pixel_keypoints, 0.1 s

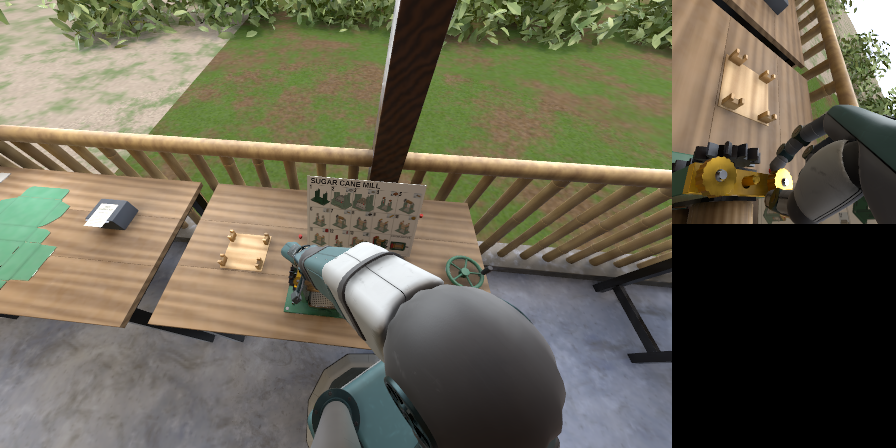R -107 116 712, 14 39 91, -76 -54 36, 4, tips 11 33 123, 22 60 121, 6 44 68. Base. Head 60 57. Camera 1628, 0 -54 -84

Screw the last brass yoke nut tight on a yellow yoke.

R452534503466553505463549500t511539479i498475488m500500497 B500500500 E500500
